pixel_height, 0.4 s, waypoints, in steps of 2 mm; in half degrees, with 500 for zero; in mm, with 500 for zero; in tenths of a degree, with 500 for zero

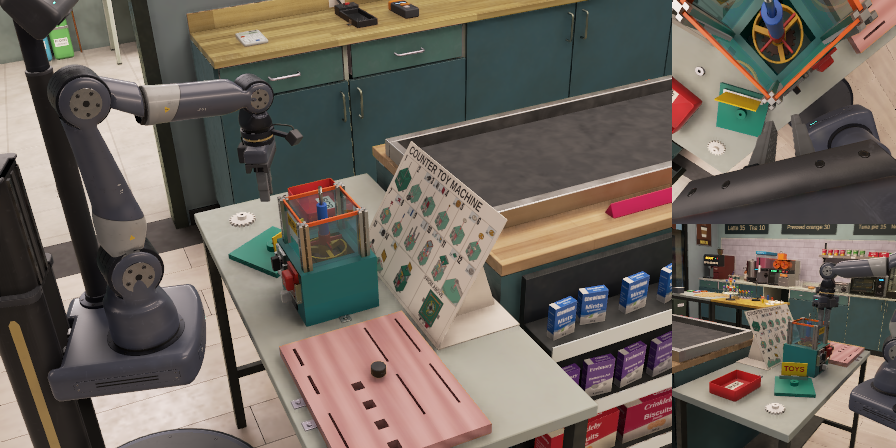R -204 768 1497, 1 100 1, -8 1 -100, 22. Base. Camera 1805, -4 50 87, 100 7 0

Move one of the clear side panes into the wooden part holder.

R300185541499464500500 B500500500
